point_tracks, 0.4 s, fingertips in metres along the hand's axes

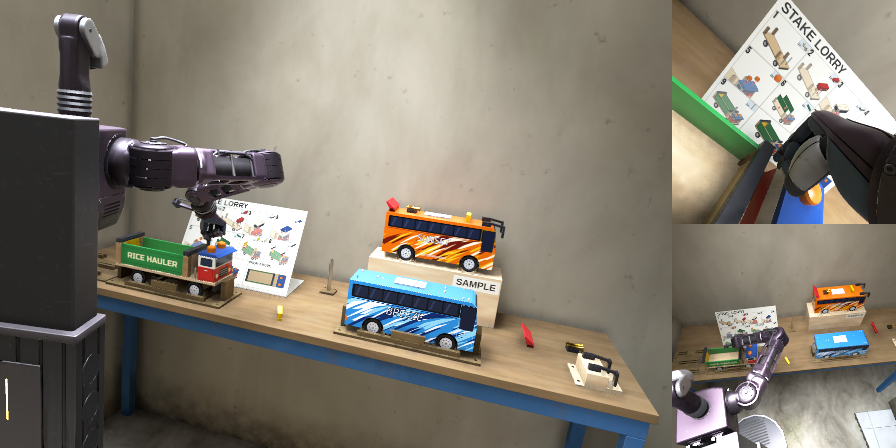R -402 60 1560, -11 97 21, 28 -17 95, 0, tips 17 37 67, 15 39 104, 5 36 62, -9 34 55, -19 32 50. Base. Camera 1358, 11 -97 -20
0: (210.4, 204.8, 1.536)
1: (206.5, 242.5, 1.551)
2: (209.8, 241.2, 1.570)
3 thumb: (0.017, 0.037, 0.067)
4 index: (0.015, 0.039, 0.104)
5 middle: (0.005, 0.036, 0.062)
6 ring: (-0.009, 0.034, 0.055)
7 little: (-0.019, 0.032, 0.050)
base: (0.000, 0.000, 0.000)

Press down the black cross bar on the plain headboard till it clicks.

0: (210.0, 203.0, 1.535)
1: (206.1, 240.8, 1.550)
2: (209.5, 239.6, 1.569)
4 index: (0.014, 0.040, 0.105)
5 middle: (0.005, 0.036, 0.063)
7 little: (-0.019, 0.032, 0.051)
